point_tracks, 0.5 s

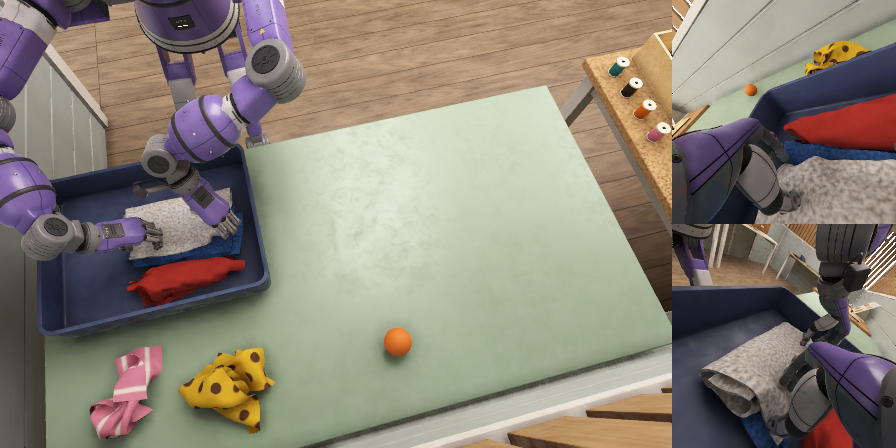R -456 43 1047, 0 37 93, 90 -40 16, 43, tips 15 18 124, 21 76 125, 4 75 125, -13 75 122. L -283 5 1063, 0 37 93, -79 -58 23, 43, tips 15 -18 124, 21 -75 125, 4 -76 125, -12 -75 122. Base. Camera 1040, 1 -37 -93
0: (116.8, 222.1, 0.935)
1: (126.8, 246.8, 1.042)
2: (152.8, 235.8, 1.052)
3: (0.015, 0.018, 0.124)
4: (0.021, 0.076, 0.125)
5: (0.004, 0.075, 0.125)
6: (-0.013, 0.075, 0.122)
10: (202.2, 204.2, 0.951)
11: (206.4, 217.4, 1.070)
12: (225.5, 232.6, 1.056)
13: (0.015, -0.018, 0.124)
14: (0.021, -0.075, 0.125)
15: (0.004, -0.076, 0.125)
16: (-0.012, -0.075, 0.122)
base: (0.000, 0.000, 0.000)

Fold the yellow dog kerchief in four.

0: (115.3, 222.9, 0.936)
1: (125.4, 247.5, 1.042)
2: (151.4, 236.4, 1.052)
6: (-0.013, 0.076, 0.121)
10: (203.3, 205.0, 0.951)
11: (207.5, 218.2, 1.070)
12: (226.4, 233.3, 1.056)
14: (0.021, -0.076, 0.125)
